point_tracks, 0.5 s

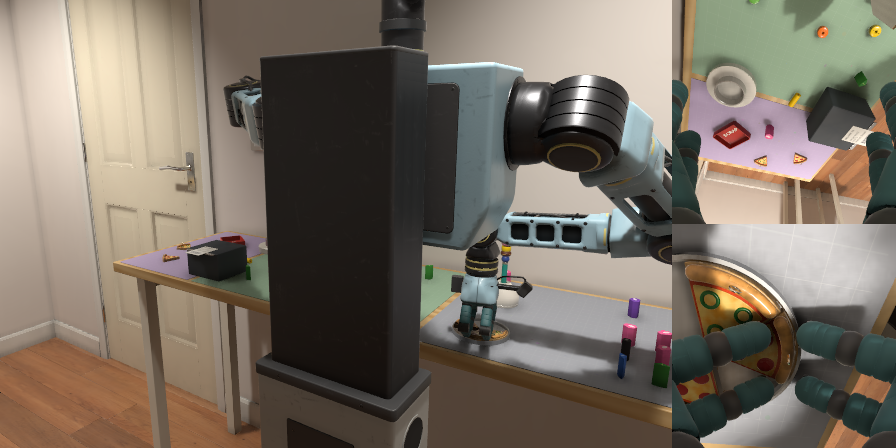R 271 223 974, 0 98 19, -39 17 -90, 12, tips 19 -14 109, 19 14 109, -19 14 109, -19 -14 109. L -65 -175 1405, -15 95 26, -24 22 -94, 112, tips 19 66 131, 19 -66 131, -19 -66 131, -19 66 131. Base. Camera 1245, -1 -97 -22
0: (479.7, 279.0, 0.952)
1: (477.3, 335.8, 0.989)
2: (474.9, 342.3, 0.960)
3: (0.019, -0.014, 0.109)
4: (0.019, 0.014, 0.109)
5: (-0.019, 0.014, 0.109)
6: (-0.019, -0.014, 0.109)
10: (317.7, 116.2, 1.374)
11: (304.3, 162.4, 1.343)
12: (317.9, 157.5, 1.467)
13: (0.019, 0.066, 0.131)
14: (0.019, -0.066, 0.131)
15: (-0.019, -0.066, 0.131)
16: (-0.019, 0.066, 0.131)
base: (0.000, 0.000, 0.000)

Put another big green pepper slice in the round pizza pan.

0: (479.5, 265.9, 0.948)
1: (477.1, 323.6, 0.985)
2: (474.7, 329.6, 0.956)
10: (317.7, 116.1, 1.373)
11: (304.3, 162.4, 1.342)
12: (317.9, 157.5, 1.467)
